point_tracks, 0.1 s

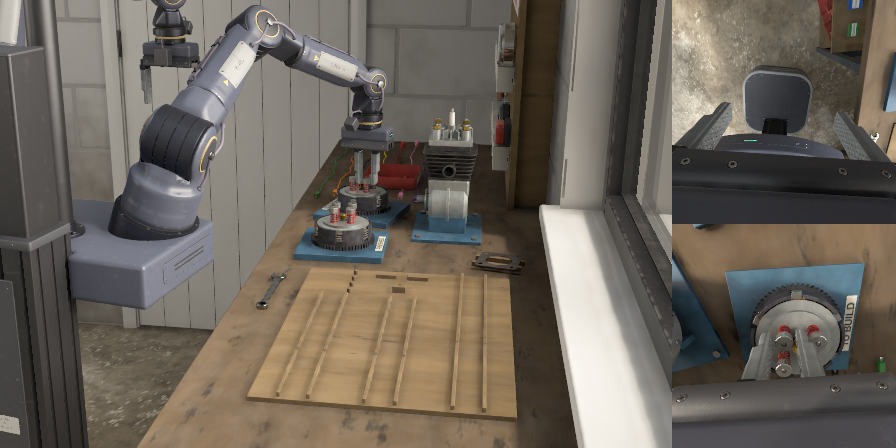R 71 -104 2154, 0 95 31, -93 -11 34, 25. L -348 -266 2014, 0 95 31, 94 11 -31, 110. Base. Camera 668, 0 -95 -31
0: (366.4, 125.9, 2.116)
1: (375.0, 178.3, 2.146)
2: (356.6, 176.4, 2.161)
10: (169.4, 42.0, 1.977)
11: (199.5, 100.7, 1.993)
12: (145.5, 96.7, 2.034)
base: (0.000, 0.000, 0.000)

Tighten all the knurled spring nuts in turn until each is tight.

0: (366.5, 119.8, 2.111)
1: (376.8, 172.6, 2.140)
2: (355.1, 170.5, 2.158)
10: (169.3, 42.0, 1.976)
11: (199.4, 100.6, 1.993)
12: (145.5, 96.7, 2.034)
